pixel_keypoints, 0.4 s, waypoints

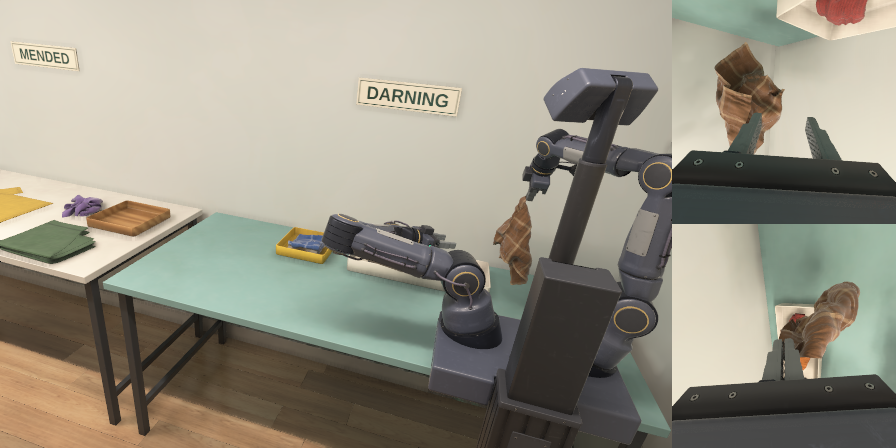R 629 -90 1372, 6 61 79, -27 77 -58, 2. L 386 60 1473, 92 10 38, -32 -40 86, 55. Base. Camera 861, 8 -92 -40

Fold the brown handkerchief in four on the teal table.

R703418500692452502692463498 L580520500 B499562501
